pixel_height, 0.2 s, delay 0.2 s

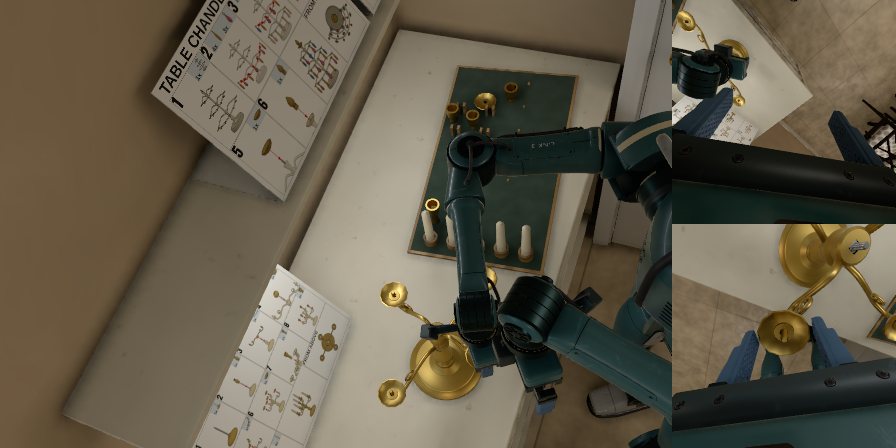R -15 1373 477, -1 100 0, -22 0 98, 62. L 52 1045 341, 0 100 0, 22 0 -98, 110. Base. Camera 1626, -18 85 49, 98 21 0

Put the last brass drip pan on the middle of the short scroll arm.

R479351265500500500505 L528366582 B500500500
